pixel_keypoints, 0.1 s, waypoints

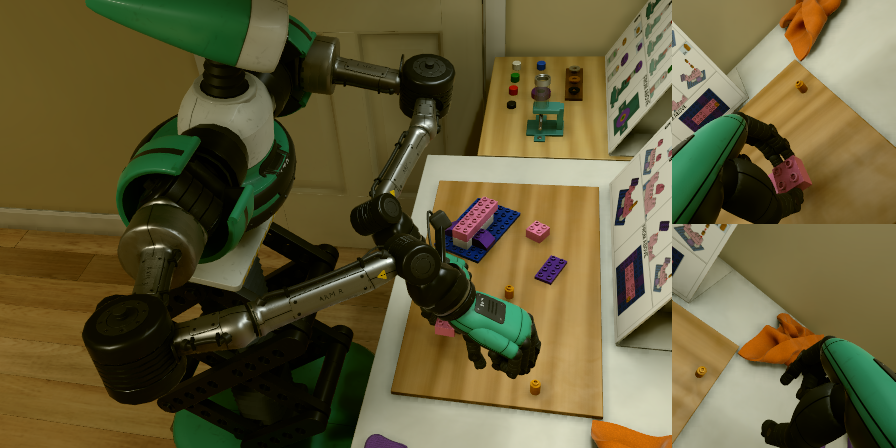R 220 183 988, 15 75 64, 96 5 -27, 26, tips 15 18 125, 15 75 126, 6 44 74, -10 41 66, -22 39 59. L 179 157 1210, 14 76 63, -93 -12 35, 27, tips 15 -26 124, 24 -68 125, 7 -67 125, -10 -40 64, -21 -40 57. Base. Camera 1743, -14 -76 -64

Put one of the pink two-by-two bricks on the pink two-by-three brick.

R664610501649701500681706501t499501499i500500500m500500500r500500500l500500500 L610514518604592516622598519t502476492i498512497m499513495r500500497l500500499 B500500500
